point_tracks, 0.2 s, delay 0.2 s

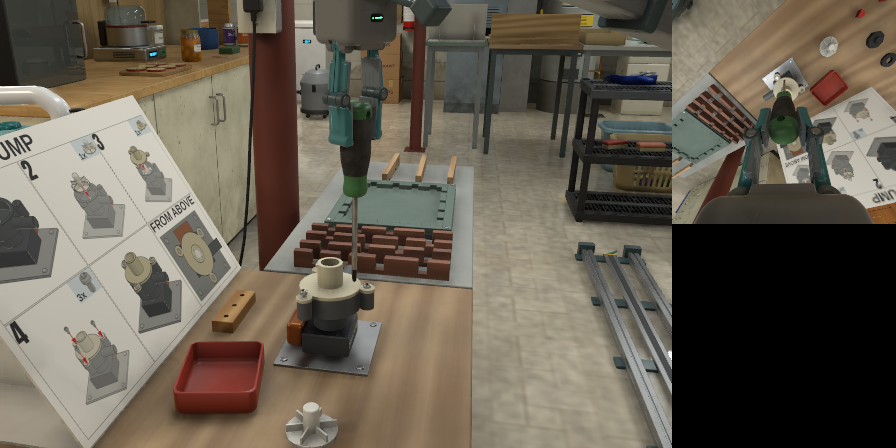R 21 -101 655, 0 94 35, -69 25 -68, 32. Base. Camera 407, 0 -94 -35
0: (355.8, 4.8, 0.614)
1: (371.0, 122.9, 0.673)
2: (337.6, 130.4, 0.638)
base: (0.000, 0.000, 0.000)

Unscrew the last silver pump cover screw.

0: (368.7, 8.6, 0.622)
1: (376.2, 129.1, 0.661)
2: (357.5, 128.1, 0.666)
